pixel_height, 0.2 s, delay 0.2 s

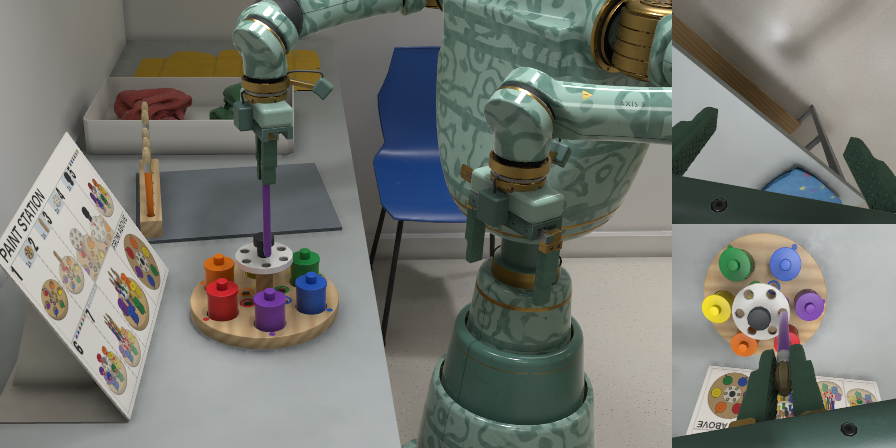R -96 582 1326, -1 100 -1, 37 0 -93, 12. L 215 571 1014, -1 100 0, 54 0 -84, 110. Base. Camera 843, 1 45 89, 100 -1 0

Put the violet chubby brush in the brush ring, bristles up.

R264181247499500501488 L506272272 B500500500
